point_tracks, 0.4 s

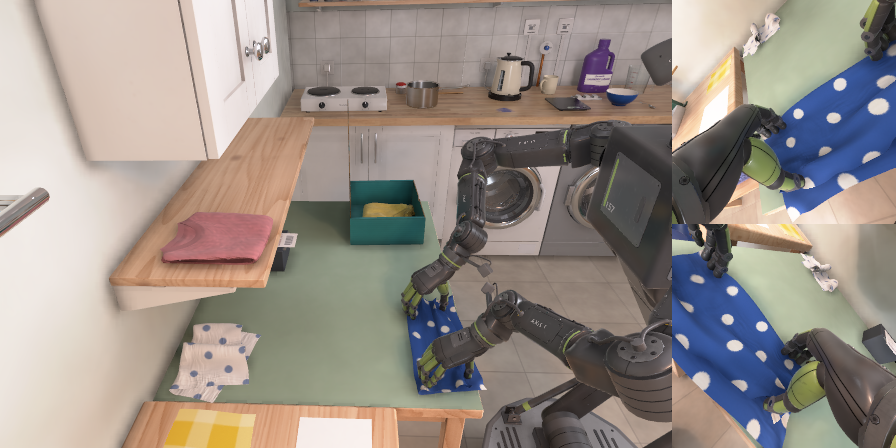R 234 224 1159, 0 86 51, -95 16 -27, 72, tips 15 1 125, 20 87 126, 4 90 125, -13 85 122, -27 83 111. L 241 328 984, 1 86 51, 100 1 -3, 76, tips 15 0 125, 21 -91 125, 4 -91 125, -12 -92 122, -27 -90 109. Base. Camera 1625, -3 -86 -51
0: (430.6, 272.1, 1.098)
1: (441.6, 305.8, 1.171)
2: (409.6, 313.3, 1.147)
3: (0.015, 0.001, 0.125)
4: (0.020, 0.087, 0.126)
5: (0.004, 0.090, 0.125)
6: (-0.013, 0.085, 0.122)
7: (-0.027, 0.083, 0.111)
10: (451.8, 332.0, 0.923)
11: (467.1, 372.8, 0.983)
12: (423.1, 371.9, 0.986)
13: (0.015, 0.000, 0.125)
14: (0.021, -0.091, 0.125)
15: (0.004, -0.091, 0.125)
16: (-0.012, -0.092, 0.122)
17: (-0.027, -0.090, 0.109)
base: (0.000, 0.000, 0.000)

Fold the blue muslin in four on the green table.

0: (429.9, 275.0, 1.093)
1: (440.5, 308.9, 1.166)
2: (408.3, 316.3, 1.141)
4: (0.020, 0.088, 0.126)
5: (0.004, 0.089, 0.125)
6: (-0.013, 0.083, 0.122)
7: (-0.028, 0.085, 0.109)
10: (450.6, 336.7, 0.916)
11: (462.8, 377.8, 0.975)
12: (424.2, 376.7, 0.978)
13: (0.015, -0.009, 0.124)
14: (0.021, -0.085, 0.125)
15: (0.004, -0.088, 0.125)
16: (-0.012, -0.085, 0.122)
17: (-0.027, -0.086, 0.109)
